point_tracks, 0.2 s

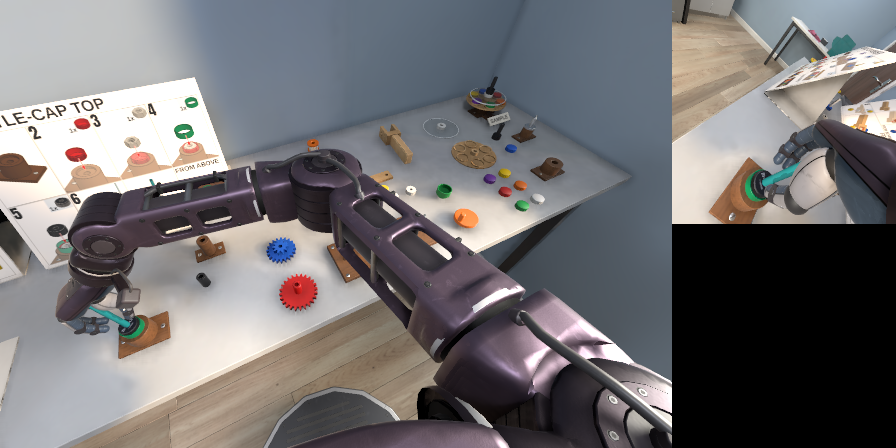R -351 151 433, 0 61 80, -90 34 -27, 22, tips 13 22 104, 20 57 105, 5 58 105, -8 35 52, -18 33 48. Base. Head -16 52. Camera 523, 0 -62 -79
0: (51.6, 286.1, 0.337)
1: (128.6, 312.3, 0.438)
2: (98.7, 324.0, 0.427)
3: (0.013, 0.022, 0.104)
4: (0.020, 0.057, 0.105)
5: (0.005, 0.058, 0.105)
6: (-0.008, 0.035, 0.052)
7: (-0.018, 0.033, 0.048)
base: (0.000, 0.000, 0.000)
head: (-0.281, 0.907)

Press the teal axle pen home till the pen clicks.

0: (51.4, 285.6, 0.337)
1: (128.7, 311.8, 0.438)
2: (98.4, 323.6, 0.427)
5: (0.005, 0.057, 0.105)
6: (-0.008, 0.035, 0.053)
7: (-0.018, 0.033, 0.050)
